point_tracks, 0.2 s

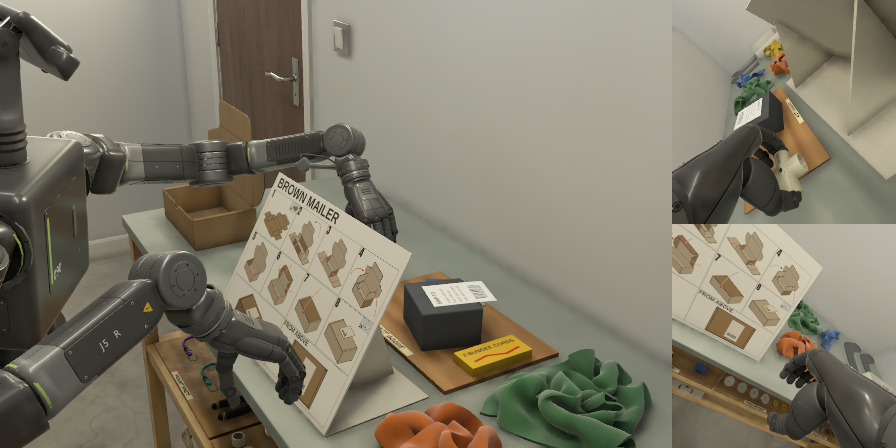R -103 223 1046, 1 92 40, 93 -16 34, 50, tips 15 14 124, 21 79 125, 4 79 126, -13 80 122, -27 82 109. L 54 54 1556, 2 92 39, -45 -34 82, 50, tips 15 -13 124, 20 -78 125, 4 -79 125, -12 -73 121, -28 -75 109. Base. Camera 1571, -1 -92 -39
0: (252.3, 311.9, 0.998)
1: (231.6, 396.8, 1.035)
2: (282.2, 384.7, 1.058)
3: (0.015, 0.014, 0.124)
4: (0.021, 0.079, 0.125)
5: (0.004, 0.079, 0.126)
6: (-0.013, 0.080, 0.122)
7: (-0.027, 0.082, 0.109)
10: (362.3, 193.8, 1.508)
11: (354.1, 244.1, 1.584)
12: (371.3, 257.3, 1.527)
13: (0.015, -0.013, 0.124)
14: (0.020, -0.078, 0.125)
15: (0.004, -0.079, 0.125)
16: (-0.012, -0.073, 0.121)
17: (-0.028, -0.075, 0.109)
base: (0.000, 0.000, 0.000)

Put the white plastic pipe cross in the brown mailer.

0: (252.4, 312.2, 0.999)
1: (231.7, 397.1, 1.035)
2: (282.3, 385.0, 1.058)
3: (0.015, 0.013, 0.124)
4: (0.020, 0.080, 0.126)
5: (0.004, 0.078, 0.126)
10: (341.5, 178.1, 1.537)
11: (335.3, 229.7, 1.606)
12: (349.0, 239.2, 1.561)
13: (0.016, -0.025, 0.123)
14: (0.021, -0.069, 0.124)
15: (0.004, -0.073, 0.124)
